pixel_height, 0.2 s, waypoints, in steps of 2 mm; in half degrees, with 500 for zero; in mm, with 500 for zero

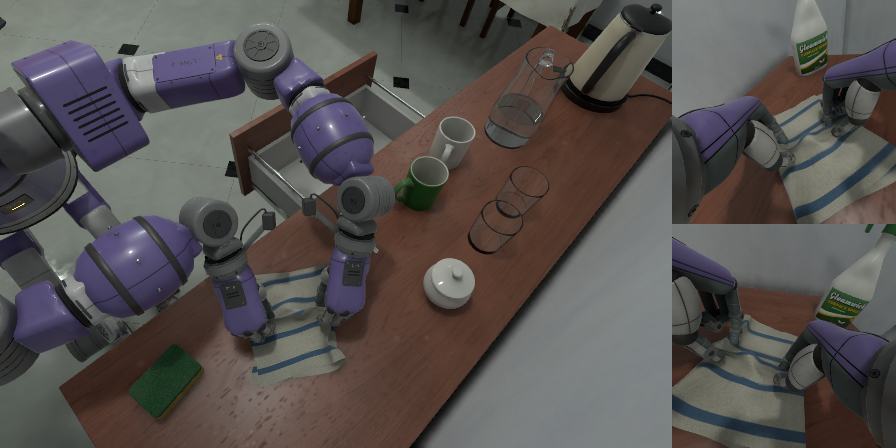R -59 690 213, 28 96 4, 17 0 -99, 0, tips 16 35 124, 17 54 125, 6 44 73, -10 40 65. L 30 673 235, -27 96 -3, -10 0 99, 8, tips 15 -30 124, 15 -63 125, 6 -44 74, -10 -40 66. Camera 1545, 7 85 52, 100 -8 0

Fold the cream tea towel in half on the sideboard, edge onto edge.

R268321426500500500500t499501500i499501500m500500499r500500500 L320307434500500500504t500502500i499498500m499500500r500499500
